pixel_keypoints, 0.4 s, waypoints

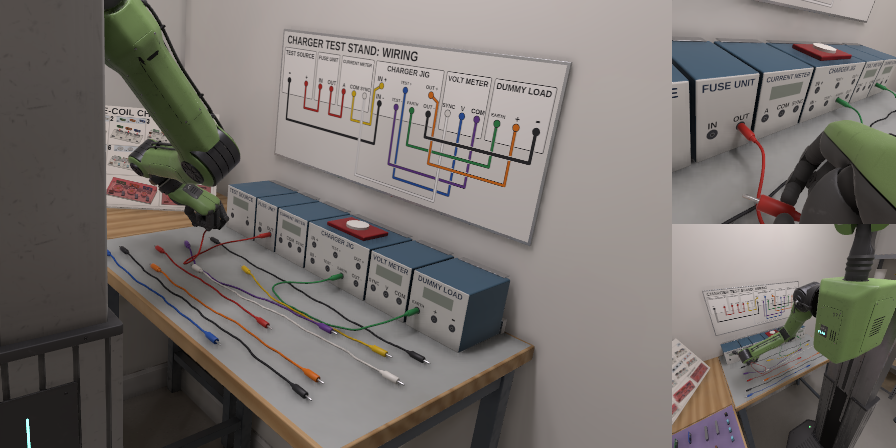R -300 14 1406, 6 80 60, 96 12 -26, 1, tips 17 35 106, 19 57 108, 7 44 65, -10 42 58. Base. Camera 536, 11 -95 -31

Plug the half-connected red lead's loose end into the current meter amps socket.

R366445499373506498378508499t501503499i500496498m500500500r500500500 B543500515
